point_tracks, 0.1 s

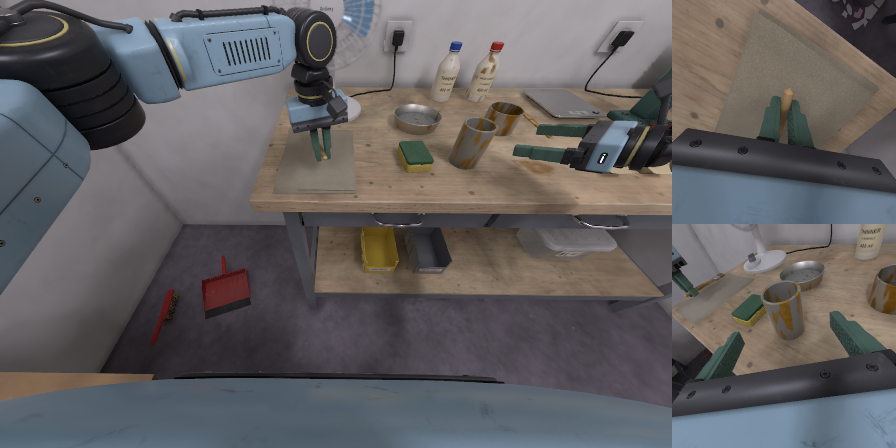R 401 -171 455, -62 -36 70, 75 -51 41, 110. L -30 -161 513, 7 62 78, -96 26 -12, 11. Camera 354, 0 -63 -78
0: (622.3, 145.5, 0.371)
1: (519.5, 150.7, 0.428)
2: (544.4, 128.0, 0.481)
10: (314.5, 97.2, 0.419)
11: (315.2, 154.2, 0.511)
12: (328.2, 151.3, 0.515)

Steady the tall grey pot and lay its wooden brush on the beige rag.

0: (622.3, 145.5, 0.371)
1: (519.4, 150.7, 0.428)
2: (544.4, 128.0, 0.481)
10: (318.8, 112.6, 0.436)
11: (317.6, 163.0, 0.532)
12: (325.8, 161.8, 0.534)
